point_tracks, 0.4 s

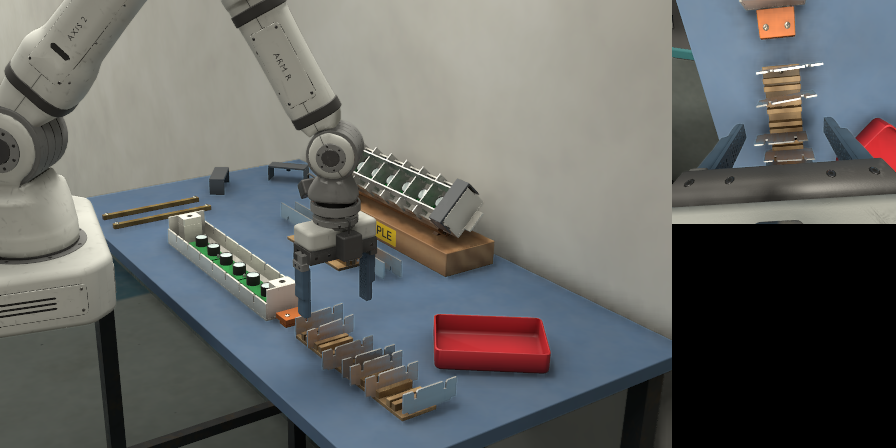R 0 108 1346, 0 93 36, 84 -20 51, 94. Base. Camera 670, 0 -93 -36
0: (334.5, 220.5, 1.303)
1: (300.8, 307.9, 1.317)
2: (367.1, 289.2, 1.374)
base: (0.000, 0.000, 0.000)

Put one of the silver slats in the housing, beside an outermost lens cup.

0: (374.3, 241.9, 1.226)
1: (335.3, 335.6, 1.238)
2: (409.6, 312.8, 1.300)
